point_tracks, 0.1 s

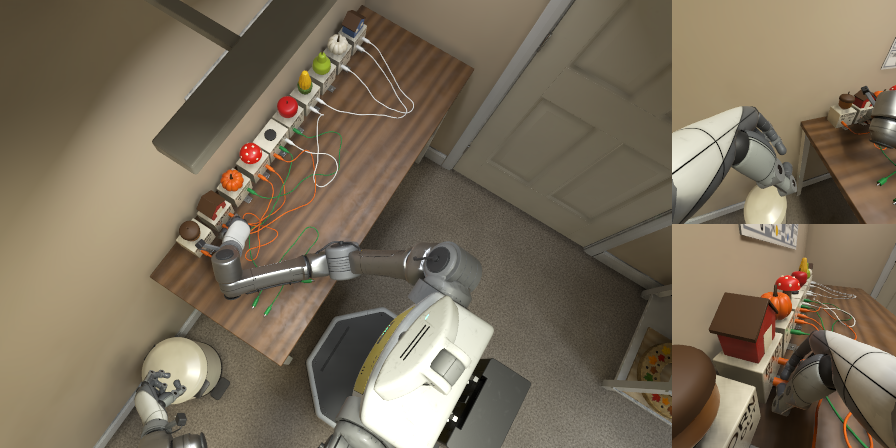R -348 12 1525, -47 -3 88, 56 -79 27, 0, tips 18 40 122, 20 61 123, 7 49 67, -12 47 60. L -418 397 1227, 25 -19 95, 84 53 -11, 5, tips 17 -36 122, 18 -66 124, 7 -47 80, -11 -44 72. Base. Camera 1513, 6 -29 -96
0: (236.6, 228.4, 1.419)
1: (223.8, 229.3, 1.522)
2: (227.7, 224.3, 1.528)
3: (0.018, 0.040, 0.122)
4: (0.020, 0.061, 0.123)
5: (0.007, 0.049, 0.067)
6: (-0.012, 0.047, 0.060)
10: (142.8, 403.5, 1.113)
11: (176.0, 380.5, 1.225)
12: (168.3, 375.0, 1.228)
13: (0.017, -0.036, 0.122)
14: (0.018, -0.066, 0.124)
15: (0.007, -0.047, 0.080)
16: (-0.011, -0.044, 0.072)
base: (0.000, 0.000, 0.000)

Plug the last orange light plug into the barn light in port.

0: (235.5, 227.7, 1.420)
1: (222.7, 228.6, 1.523)
2: (226.6, 223.7, 1.529)
3: (0.021, 0.061, 0.112)
4: (0.023, 0.042, 0.111)
6: (-0.012, 0.047, 0.059)
10: (142.7, 403.4, 1.113)
11: (175.9, 380.3, 1.225)
12: (168.3, 375.0, 1.228)
13: (0.018, -0.036, 0.122)
14: (0.019, -0.066, 0.124)
16: (-0.011, -0.044, 0.071)
